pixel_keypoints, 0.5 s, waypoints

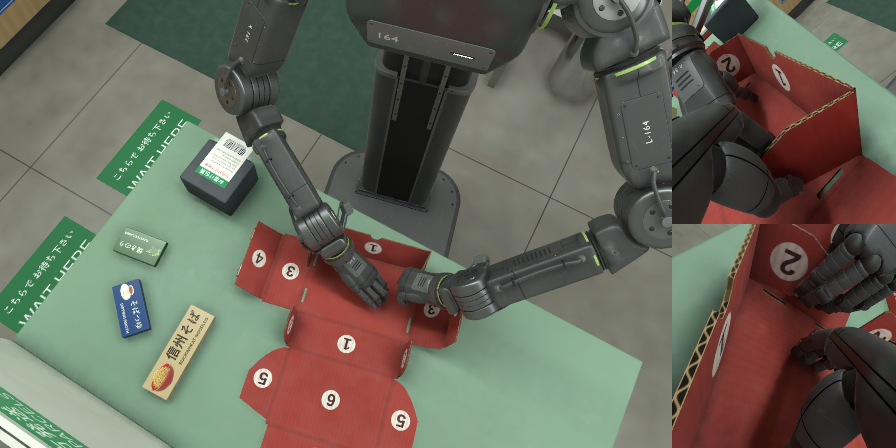R 51 115 1111, -3 37 93, 81 56 -20, 81, tips 12 -17 99, 17 98 98, 4 99 96, -11 101 96, -24 97 79. L 159 132 1069, 4 38 92, 89 41 -21, 0, tips 14 -35 103, 17 -45 105, 7 -45 105, -11 -40 102, -23 -42 91. Base. Camera 1080, 1 -37 -93

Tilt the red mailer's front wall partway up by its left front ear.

R527557514503560512541602515t502518505i500489504m500499502r500500500l500500500 L584577499580605500572598499t500502500i500498500m500499500r500497500l500497500
